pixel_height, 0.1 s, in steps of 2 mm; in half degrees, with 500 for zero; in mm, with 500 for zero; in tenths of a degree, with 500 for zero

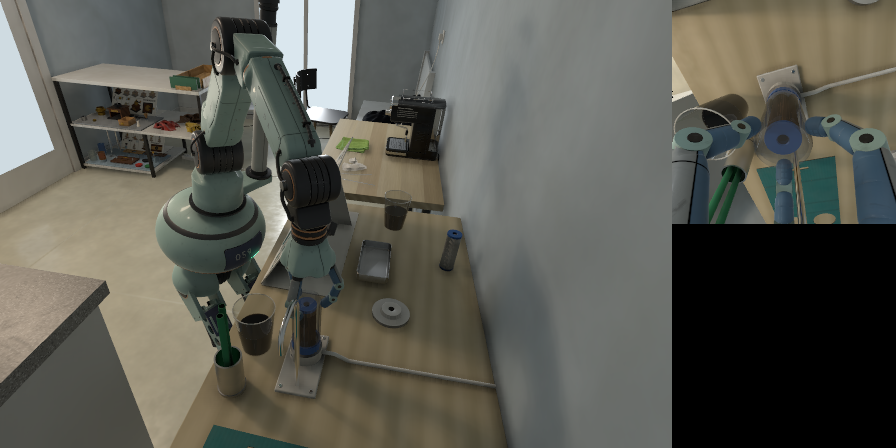R -27 517 527, -1 100 -1, 58 0 -81, 50, tips 0 -34 146, 28 16 146, -29 17 146. Base. Camera 1523, 3 54 84, 100 -5 0

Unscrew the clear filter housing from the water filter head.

R306300503501445501485t500517494i480488491m520486491
